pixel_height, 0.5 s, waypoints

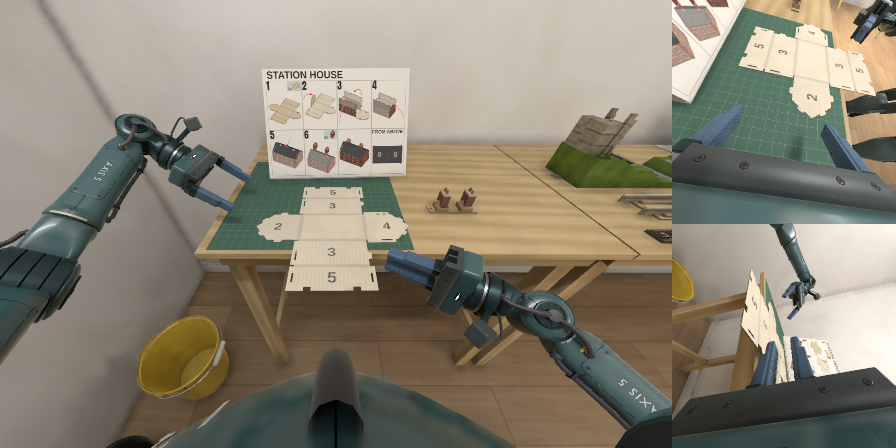R 101 306 253, -88 0 47, 0 -100 -1, 20. L -234 291 452, 79 62 -2, -2 0 -100, 110. Base. Head 0 41. Camera 352, 0 66 75, 100 0 0

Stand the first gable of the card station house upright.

R387271006 L241195045500499497500 B500500500
